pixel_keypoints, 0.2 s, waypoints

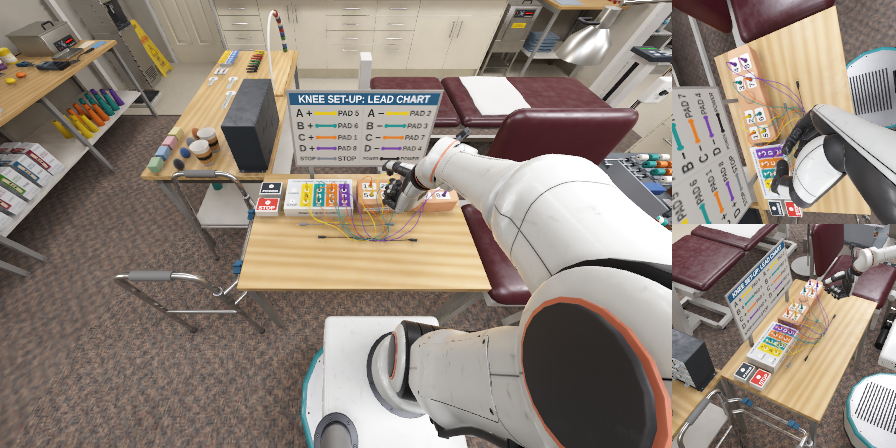R 160 -147 742, -49 -42 77, 41 66 63, 2, tips 25 49 155, 25 84 157, 9 62 105, -14 57 93, -30 55 84. Base. Head 0 54. Camera 858, 0 -58 -81

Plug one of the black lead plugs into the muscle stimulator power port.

R576446504546427507547432499t500500500i500500500m500500500r500500500l500500499
